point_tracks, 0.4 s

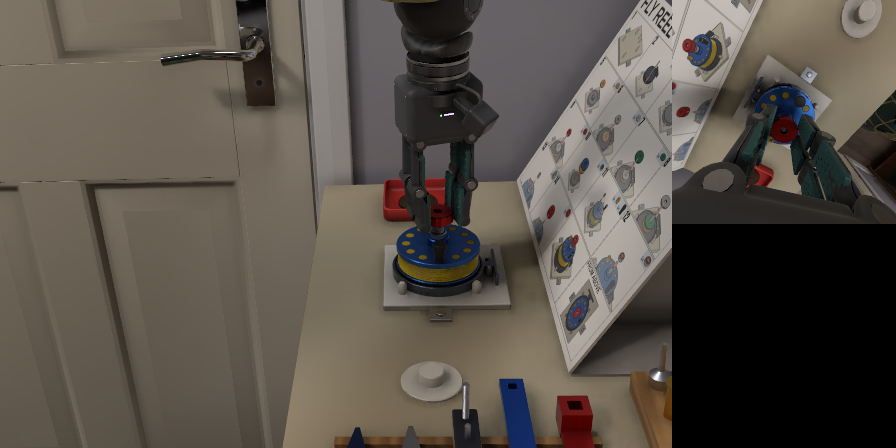R 112 -21 970, 6 87 49, -97 16 -17, 31. Camera 548, -6 -88 -48
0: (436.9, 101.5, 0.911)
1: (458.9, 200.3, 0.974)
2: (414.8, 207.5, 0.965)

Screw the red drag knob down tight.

0: (435.7, 101.8, 0.911)
1: (454.4, 207.1, 0.961)
2: (418.6, 201.5, 0.978)
